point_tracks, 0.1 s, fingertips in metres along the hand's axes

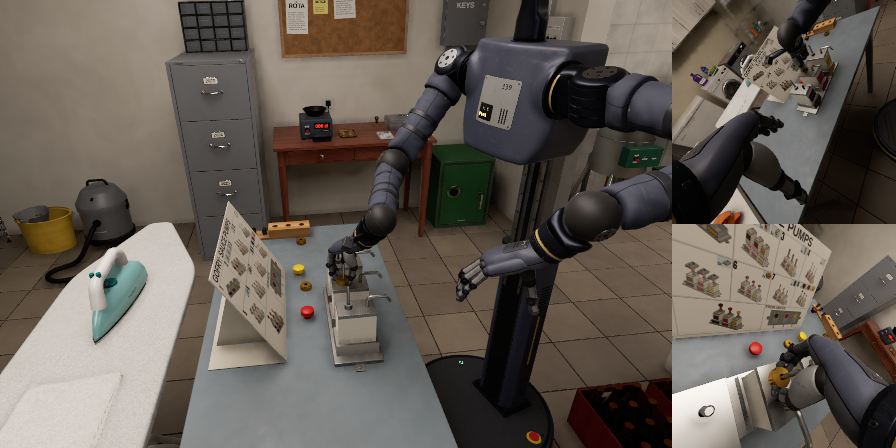R 18 140 1154, 2 89 45, -76 -28 58, 26, tips 15 26 125, 24 66 126, 6 67 125, -10 43 56, -22 42 51. L 288 132 777, 2 89 46, 86 22 -46, 96, tips 15 12 123, 21 -106 124, 4 -106 125, -13 -107 122, -28 -104 102. Base. Camera 807, -2 -89 -46
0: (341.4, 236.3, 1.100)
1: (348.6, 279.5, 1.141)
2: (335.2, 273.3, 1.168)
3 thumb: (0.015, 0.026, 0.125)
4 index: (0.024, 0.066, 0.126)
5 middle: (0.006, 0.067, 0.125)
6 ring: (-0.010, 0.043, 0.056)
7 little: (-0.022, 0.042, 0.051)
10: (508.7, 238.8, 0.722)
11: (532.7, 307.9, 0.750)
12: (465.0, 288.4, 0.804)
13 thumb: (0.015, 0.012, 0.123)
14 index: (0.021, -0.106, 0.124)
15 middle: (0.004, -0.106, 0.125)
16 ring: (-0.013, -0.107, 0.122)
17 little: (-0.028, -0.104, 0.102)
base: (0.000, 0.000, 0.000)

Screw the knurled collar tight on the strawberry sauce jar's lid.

0: (341.8, 236.4, 1.100)
1: (347.0, 278.4, 1.146)
2: (338.2, 274.0, 1.165)
3 thumb: (0.018, 0.049, 0.118)
4 index: (0.022, 0.055, 0.122)
5 middle: (0.006, 0.055, 0.121)
6 ring: (-0.011, 0.042, 0.056)
7 little: (-0.021, 0.041, 0.051)
10: (508.5, 238.4, 0.722)
11: (532.5, 307.5, 0.751)
12: (464.9, 288.0, 0.804)
